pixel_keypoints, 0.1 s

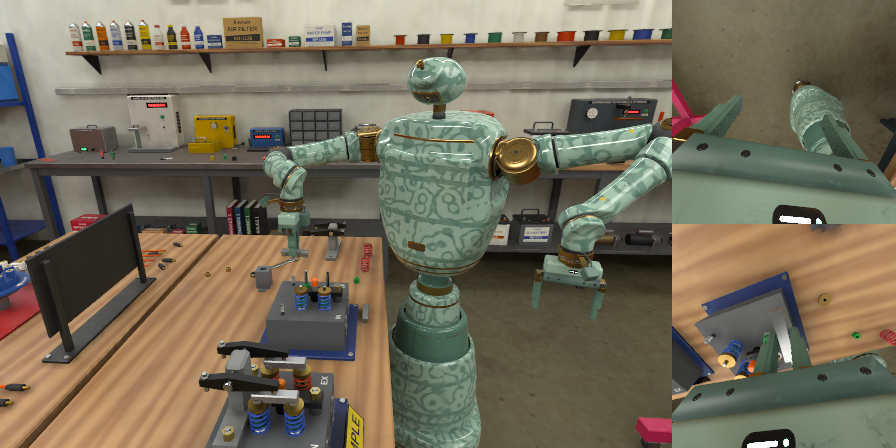R -117 73 1143, 2 94 35, 18 -35 92, 17. L 535 198 958, 1 94 35, -92 -12 36, 110. Base. Camera 661, -1 -94 -35

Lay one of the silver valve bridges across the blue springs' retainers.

R461483454463548461464543448 L734555500695616500756632500 B500500500
